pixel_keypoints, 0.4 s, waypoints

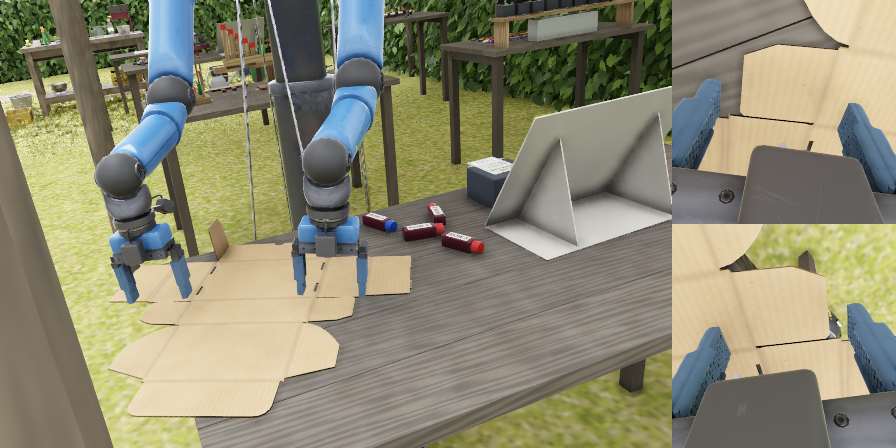R -318 122 1068, 18 91 38, -98 11 19, 94. L -7 107 1016, 4 92 40, -99 -2 14, 94. Base. Camera 536, -11 -92 -39

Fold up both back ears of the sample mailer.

R306519503356604502296612503 L490506505461599505527601505 B500500500
